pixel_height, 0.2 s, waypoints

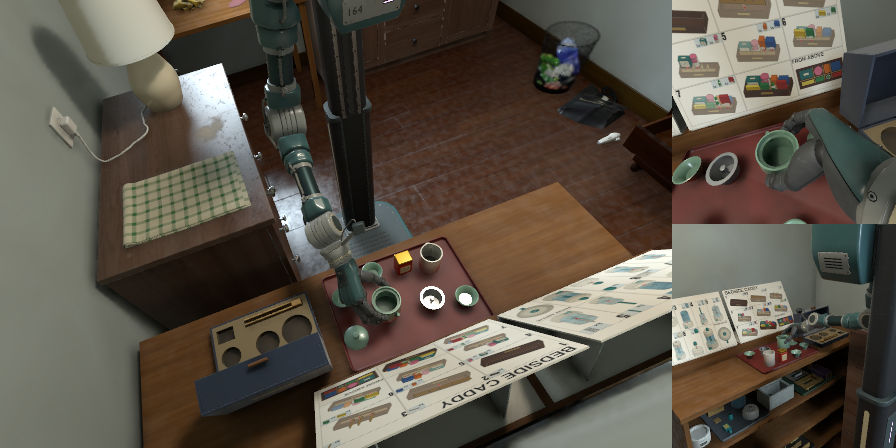R 19 831 354, 70 70 -14, -20 0 -98, 65, tips 15 4 124, 24 85 125, 6 84 125, -10 41 57, -21 40 52. Base. Camera 902, -9 81 58, 99 11 0

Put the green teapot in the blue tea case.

R373296097500514500485t501516500i499492500m500492499r499501499l500500500 B500500500
